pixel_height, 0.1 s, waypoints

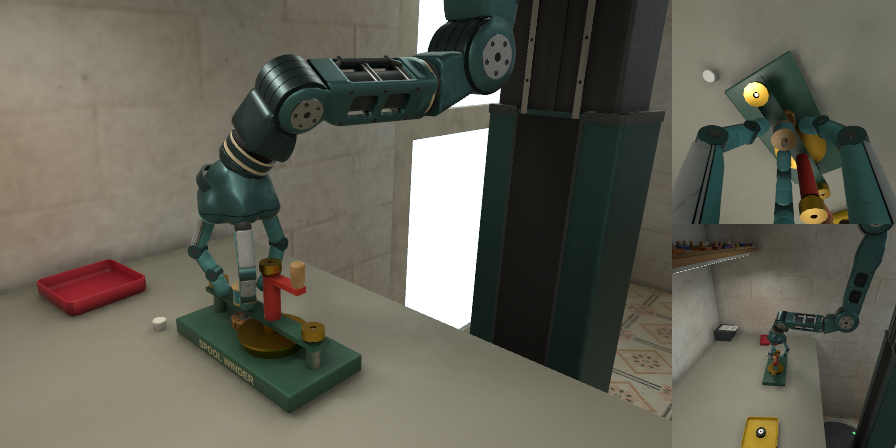R -113 264 563, 0 100 0, 97 0 -25, 40, tips 0 -29 152, 25 14 152, -24 14 152. Base. Camera 340, 0 31 95, 100 0 0

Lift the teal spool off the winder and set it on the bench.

R243287076500501500499t500500500i499500500m501500500
